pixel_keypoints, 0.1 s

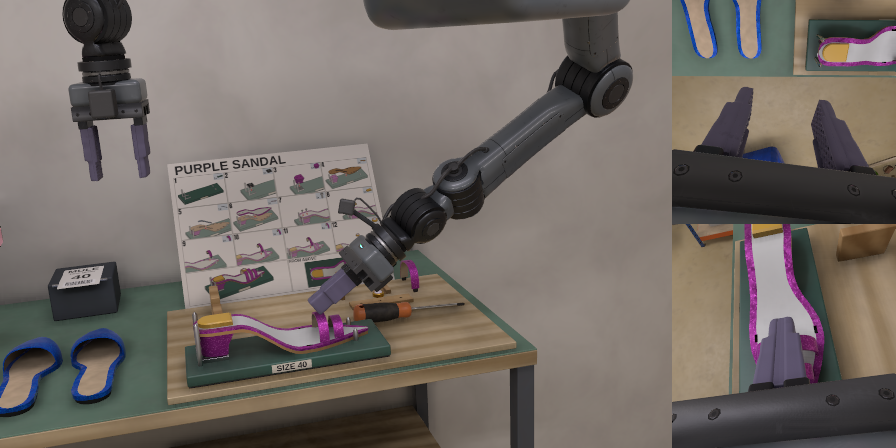R -26 123 1157, -76 66 -1, -23 -24 94, 0. L -305 -77 1039, 7 96 26, 100 -7 2, 56. Base. Camera 504, -7 -96 -25

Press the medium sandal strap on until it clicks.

R541545498487626499484619499 L273289499312415499259420499 B500500500
